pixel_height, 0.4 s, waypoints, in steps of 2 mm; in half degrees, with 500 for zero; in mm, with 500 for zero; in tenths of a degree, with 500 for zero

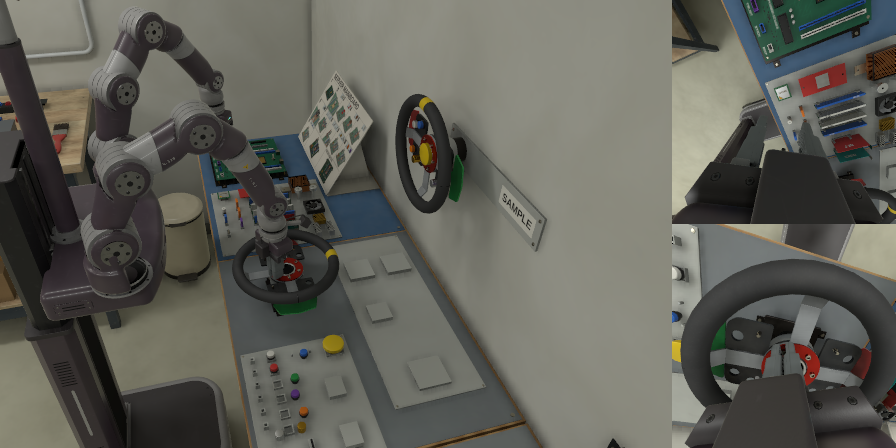R -135 985 1071, 0 100 1, -66 0 76, 7. L -349 889 1535, 1 100 0, 97 -1 -24, 46. Base. Camera 1951, 1 61 79, 100 -2 0

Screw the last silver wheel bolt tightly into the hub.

R275271483500398500515 L217146531500500500500 B500500500
